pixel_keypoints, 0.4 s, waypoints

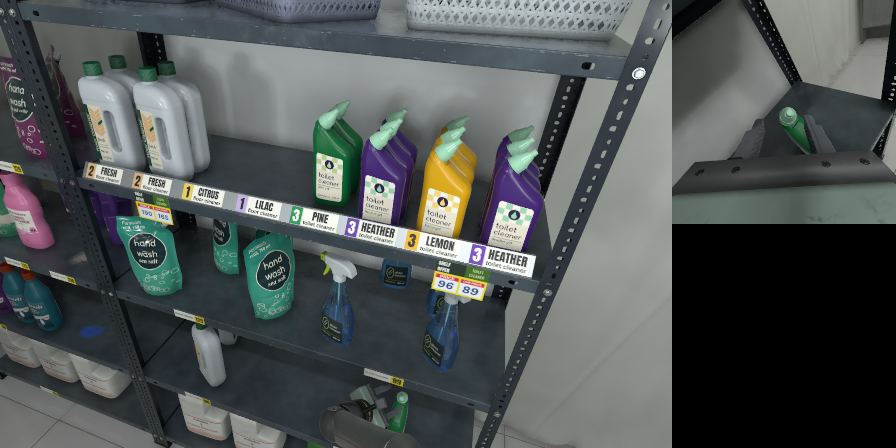R 153 482 1135, 69 4 72, 43 78 -46, 52. Base. Camera 1240, 3 -84 -54

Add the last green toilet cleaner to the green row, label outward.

R514765530546734511553781507 B500500500
